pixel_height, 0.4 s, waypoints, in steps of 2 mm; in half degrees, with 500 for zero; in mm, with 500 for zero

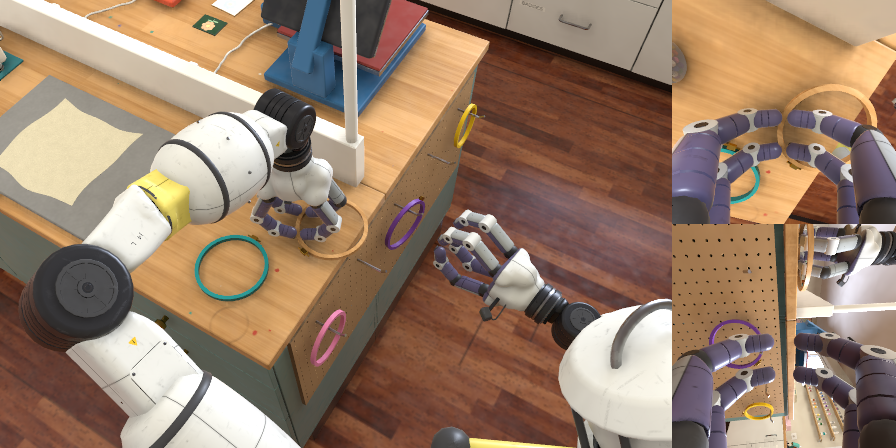R 194 1224 777, -75 -7 65, 7 -100 -2, 28, tips 29 -27 211, 29 27 211, -29 27 211, -29 -27 211. L -122 1162 768, 0 100 0, 99 0 -17, 7, tips 29 17 210, 29 -15 210, -29 -15 211, -29 16 211. Camera 2016, -3 83 55, 100 4 0

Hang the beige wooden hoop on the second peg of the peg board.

R437232422519500506500i500500499m500500500r500499500 L305218449486498482493t500493496i500511494m500512493r500487493
